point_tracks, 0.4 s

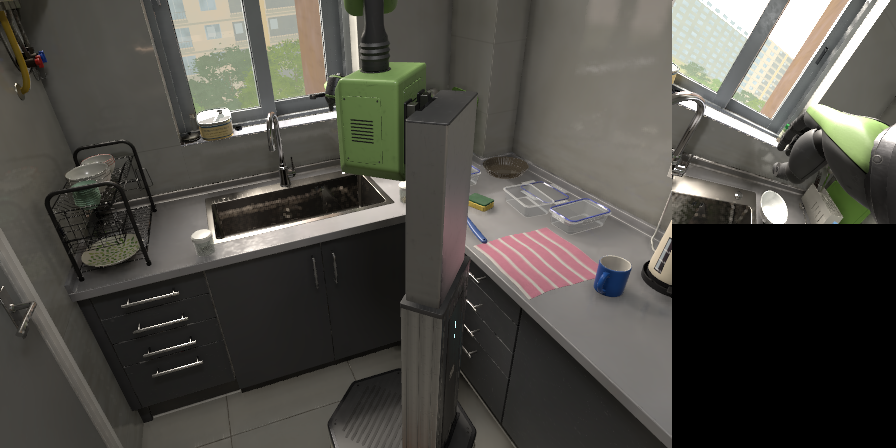R -20 -460 1678, 1 44 90, -7 -89 44, 19, tips 15 30 124, 21 64 125, 4 64 125, -13 64 121. Base. Camera 1710, -8 -86 -51
0: (329.2, 80.5, 1.570)
1: (330.2, 107.5, 1.669)
2: (329.5, 99.5, 1.687)
3: (0.015, 0.030, 0.124)
4: (0.021, 0.064, 0.125)
5: (0.004, 0.064, 0.125)
6: (-0.013, 0.064, 0.121)
base: (0.000, 0.000, 0.000)

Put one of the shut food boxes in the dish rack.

0: (329.0, 80.3, 1.569)
1: (330.0, 107.3, 1.668)
2: (329.3, 99.5, 1.686)
3: (0.015, 0.029, 0.124)
base: (-0.054, 0.003, -0.093)
